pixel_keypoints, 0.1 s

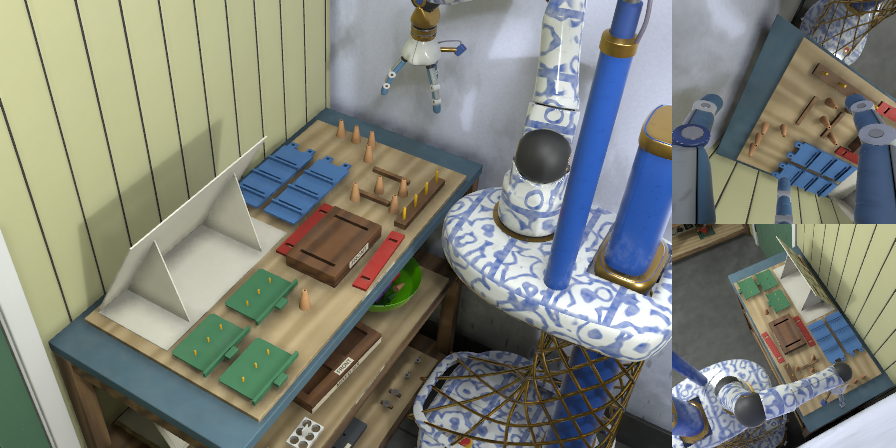R 200 -323 1956, 0 74 67, -54 56 -63, 142, tips 0 -82 147, 71 41 147, -71 41 147. Base. Camera 1290, 0 -75 -67

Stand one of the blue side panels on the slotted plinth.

R577242504588285503558329505t500507500i494497500m506497500 B500500500
